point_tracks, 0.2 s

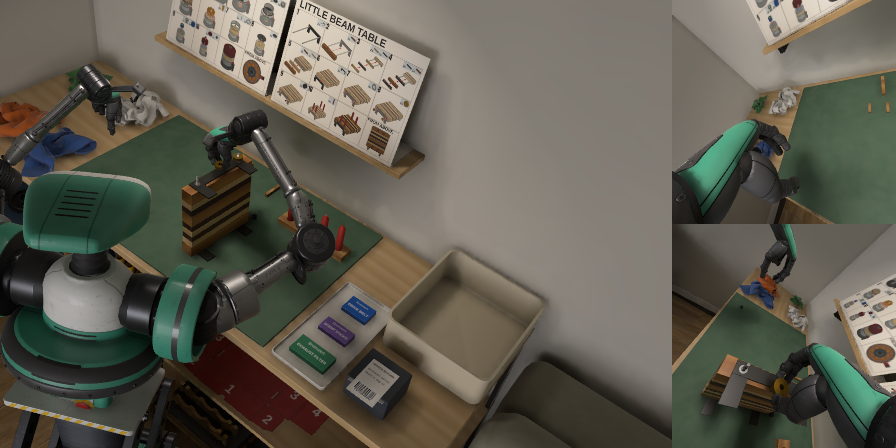R -300 -157 1765, -13 70 70, -62 -61 49, 21, tips 15 29 124, 23 65 125, 7 65 125, -10 43 56, -22 42 51. L -596 -268 1823, -13 73 67, 10 69 -72, 40, tips 15 -19 125, 23 -74 125, 6 -75 125, -10 -40 66, -22 -39 60. Base. Camera 2232, 14 -73 -67
0: (219.6, 125.4, 1.681)
1: (223.5, 167.0, 1.755)
2: (215.0, 158.1, 1.775)
3: (0.015, 0.029, 0.124)
4: (0.023, 0.065, 0.125)
5: (0.007, 0.065, 0.125)
6: (-0.010, 0.043, 0.056)
7: (-0.022, 0.042, 0.051)
10: (108.5, 84.2, 1.743)
11: (111.1, 129.5, 1.802)
12: (114.2, 116.5, 1.845)
13: (0.015, -0.019, 0.125)
14: (0.023, -0.074, 0.125)
15: (0.006, -0.075, 0.125)
16: (-0.010, -0.040, 0.066)
17: (-0.022, -0.039, 0.060)
base: (0.000, 0.000, 0.000)

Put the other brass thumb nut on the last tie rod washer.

0: (206.6, 127.8, 1.677)
1: (209.3, 167.7, 1.754)
2: (204.0, 162.1, 1.767)
3: (0.016, 0.040, 0.121)
4: (0.022, 0.059, 0.124)
5: (0.007, 0.060, 0.123)
10: (108.6, 84.2, 1.743)
11: (111.2, 129.4, 1.802)
12: (114.3, 116.4, 1.846)
13: (0.016, -0.020, 0.125)
17: (-0.021, -0.039, 0.060)
